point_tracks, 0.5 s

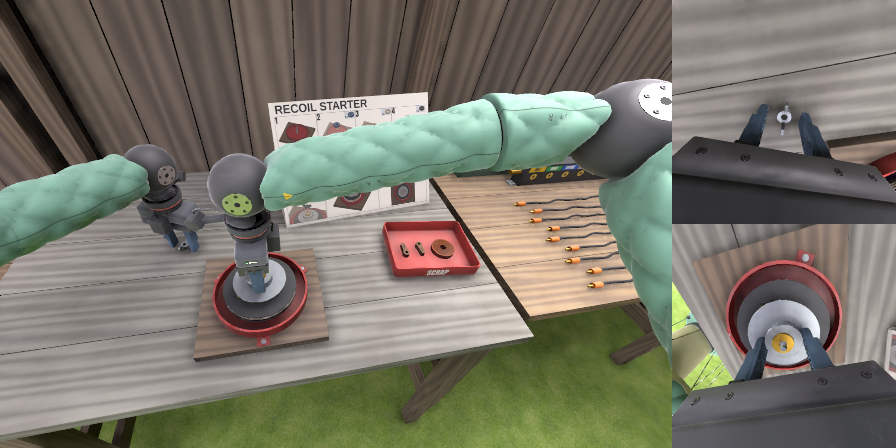R -145 95 565, -6 71 70, -20 -69 69, 48. L -356 46 700, -6 71 70, 98 19 -11, 44. Base. Camera 560, 6 -71 -70
0: (249.3, 228.8, 0.481)
1: (258.5, 288.6, 0.541)
2: (257.8, 259.3, 0.588)
10: (165.4, 203.8, 0.616)
11: (195.4, 245.3, 0.696)
12: (170.4, 239.9, 0.704)
base: (0.000, 0.000, 0.000)

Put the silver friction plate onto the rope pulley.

0: (249.4, 229.3, 0.481)
1: (258.4, 294.5, 0.534)
2: (257.5, 254.7, 0.597)
10: (165.2, 204.0, 0.615)
11: (187.5, 243.7, 0.698)
12: (178.2, 241.7, 0.701)
